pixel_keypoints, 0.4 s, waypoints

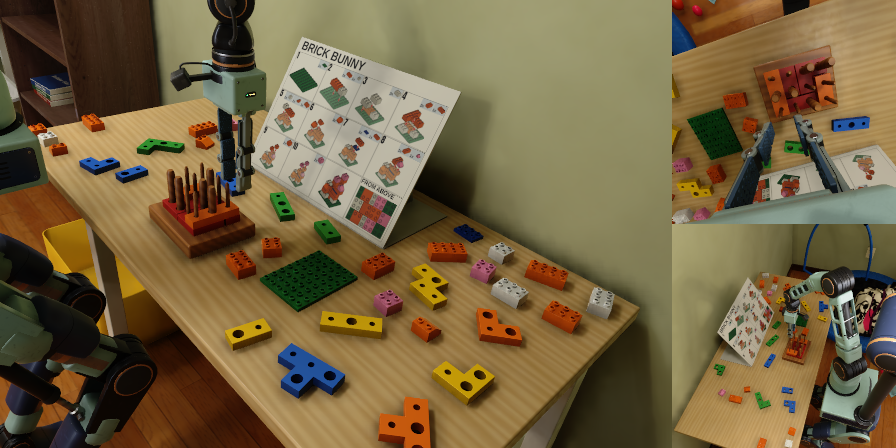R -171 -88 905, -8 84 53, -65 -45 61, 37. Base. Camera 539, 7 -84 -53

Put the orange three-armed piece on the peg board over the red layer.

R398299484 B500500500
